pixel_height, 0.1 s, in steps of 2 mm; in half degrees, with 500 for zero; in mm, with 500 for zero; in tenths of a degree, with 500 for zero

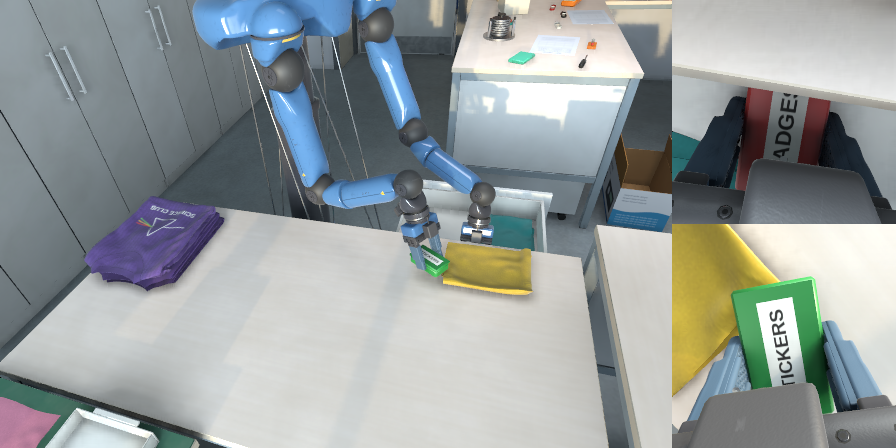R 186 850 874, 24 93 -29, -77 0 -64, 57. L 359 1020 1027, -12 93 -35, -95 0 31, 58. Base. Camera 1713, -5 63 78, 100 8 0

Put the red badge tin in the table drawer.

R428258432500500500494 L471261345500500500494
